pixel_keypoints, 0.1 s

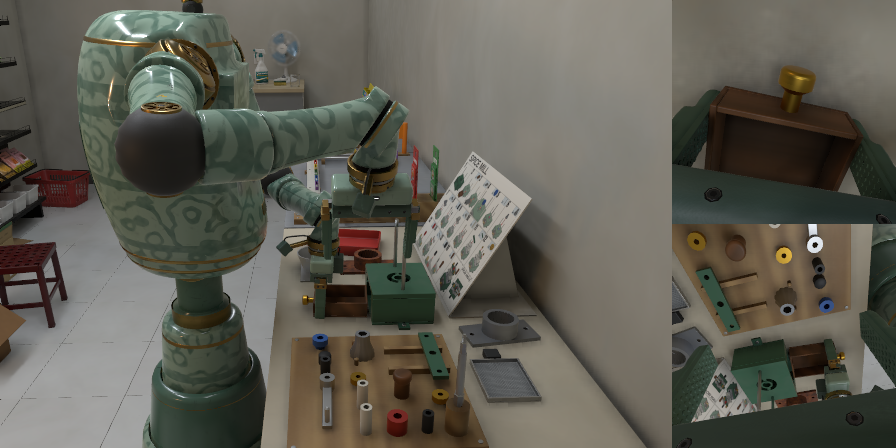R 48 38 875, -2 82 57, -100 1 -5, 110. L -33 172 1272, -4 94 34, 2 -34 94, 91. Base. Camera 1431, 0 -94 -34

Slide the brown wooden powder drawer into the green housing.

R535434501574535501489537501 L489543500486602497488635504 B500500500
